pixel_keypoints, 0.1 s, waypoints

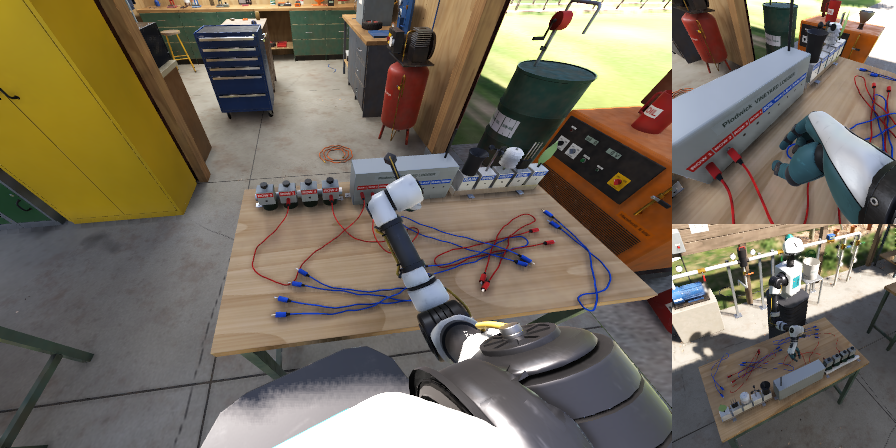R 194 -75 774, -30 22 93, 89 -29 36, 10, tips 15 29 124, 15 64 125, 7 44 74, -10 40 66, -21 39 60. Base. Head -22 48. Camera 635, 0 -66 -75

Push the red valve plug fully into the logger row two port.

R575433517552469497556462503t500500499i499501500m500500500r500500500l500501499 B500500500 E501500
